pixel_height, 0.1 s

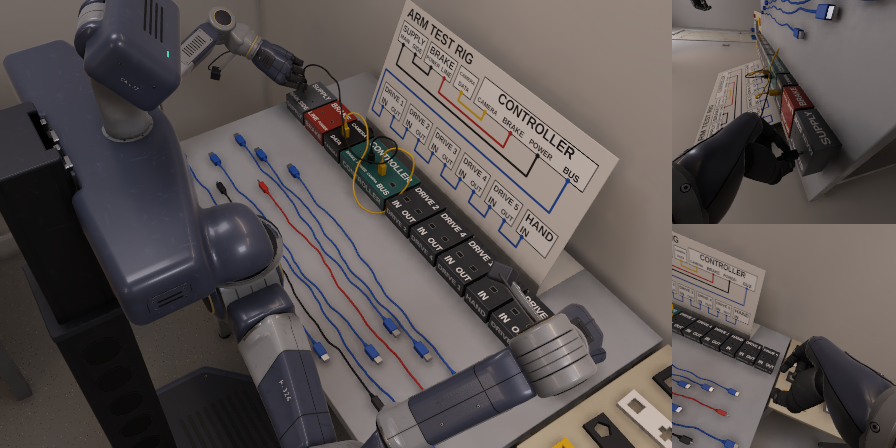R 277 804 506, -17 94 29, 85 -1 53, 15, tips 15 26 125, 15 68 125, 7 43 74, -10 40 66, -21 39 59. L -80 1039 1397, 66 65 38, -53 4 85, 1, tips 16 -35 124, 16 -58 125, 7 -45 63, -11 -43 55, -22 -42 50. Base. Camera 1117, 0 74 67, 100 0 0

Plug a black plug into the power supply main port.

R537342313500500500499t500500500i500500500m499500499r500500500l500500500 L300082077500500500499t501490497i502511496r500500500l500500500 B500500500
